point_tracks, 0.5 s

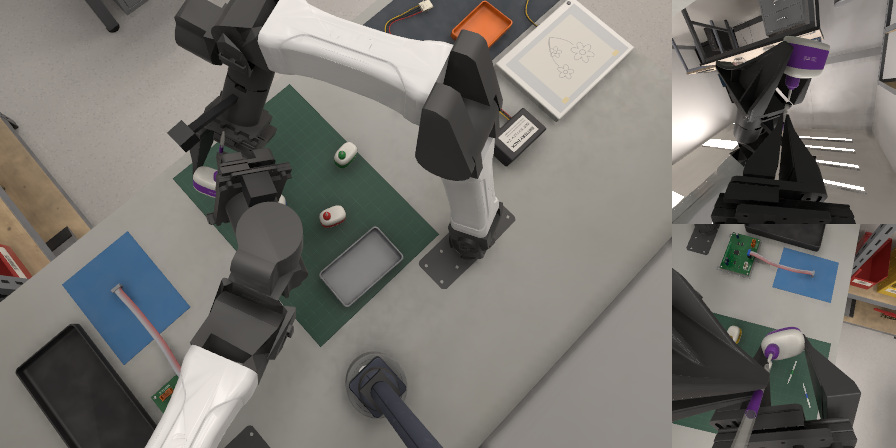R -177 -65 590, -39 67 64, -90 -43 -10, 46. L -146 -81 530, -40 -85 34, -86 22 -45, 4. Camera 1556, 0 -22 -97
0: (230.3, 107.2, 0.514)
1: (232.9, 188.0, 0.594)
2: (190.2, 167.8, 0.587)
10: (252.8, 241.0, 0.489)
11: (212.6, 161.7, 0.524)
12: (230.9, 158.8, 0.535)

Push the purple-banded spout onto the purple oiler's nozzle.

0: (231.0, 107.2, 0.513)
1: (232.8, 187.1, 0.594)
2: (191.7, 167.7, 0.587)
10: (252.7, 241.8, 0.490)
11: (214.1, 162.7, 0.527)
12: (229.4, 160.4, 0.536)
